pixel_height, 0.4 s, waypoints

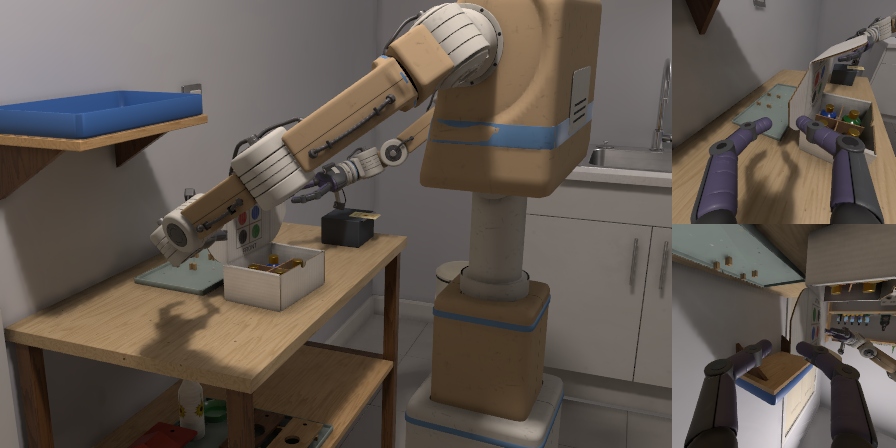R -104 403 1665, -81 25 -54, 55 0 -83, 28, tips 0 -22 146, 0 22 146. L -268 401 1345, -4 25 97, 100 0 4, 27, tips 0 22 146, 0 -22 147. Base. Camera 574, 0 27 96, 100 0 0

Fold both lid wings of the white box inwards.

R284198173501501499499t500500500i500500500 L207228173499504500499t500500500i500500500 B500500500
